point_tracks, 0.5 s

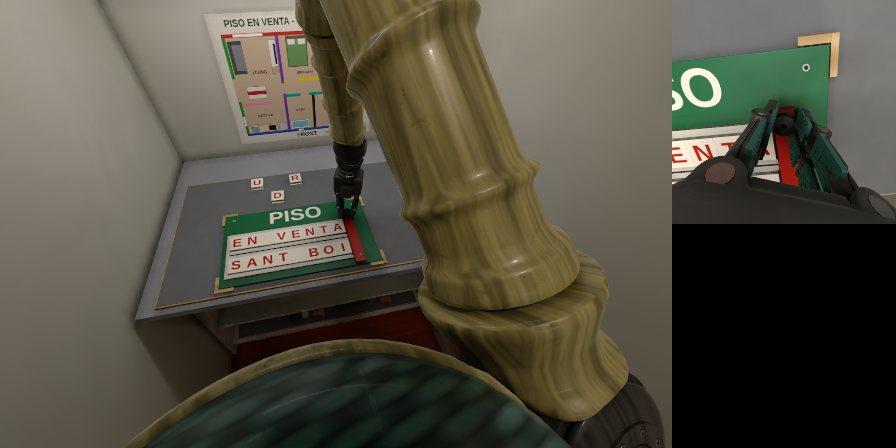R 36 -46 837, 0 67 75, 98 14 -12, 25. Head -25 48. Camera 648, 0 -67 -74
0: (347.6, 179.3, 0.747)
1: (339.3, 207.8, 0.840)
2: (353.2, 209.7, 0.834)
head: (-0.436, 0.839)

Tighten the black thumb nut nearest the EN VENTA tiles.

0: (347.3, 179.3, 0.748)
1: (336.8, 207.5, 0.841)
2: (355.3, 210.0, 0.834)
